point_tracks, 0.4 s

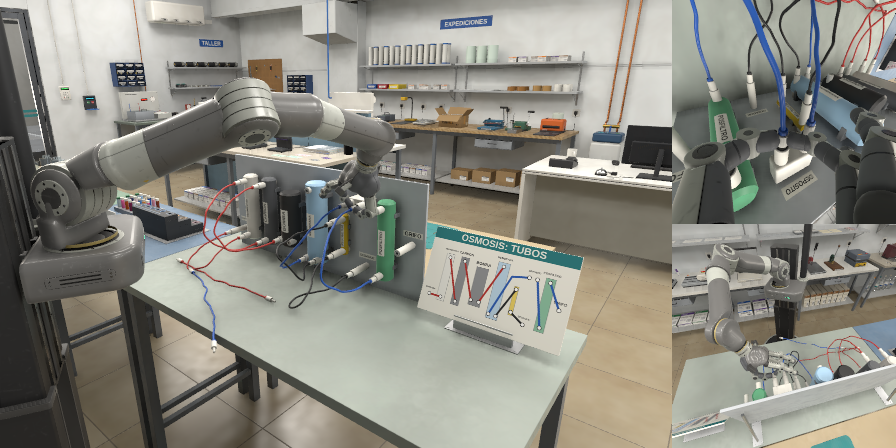R 48 -44 1344, -17 62 77, -67 -64 37, 6, tips 0 -17 158, 30 95 176, 0 12 160, -30 94 177. Base. Camera 670, -1 -95 -31
0: (360.0, 179.7, 1.252)
1: (354.4, 210.7, 1.339)
2: (348.2, 205.0, 1.349)
3: (0.000, -0.017, 0.158)
4: (0.030, 0.095, 0.176)
5: (0.000, 0.012, 0.160)
6: (-0.030, 0.094, 0.177)
base: (0.000, 0.000, 0.000)

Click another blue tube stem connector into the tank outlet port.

0: (363.0, 178.3, 1.263)
1: (356.7, 208.4, 1.352)
2: (352.0, 204.2, 1.359)
3: (0.000, 0.005, 0.143)
5: (0.000, -0.022, 0.133)
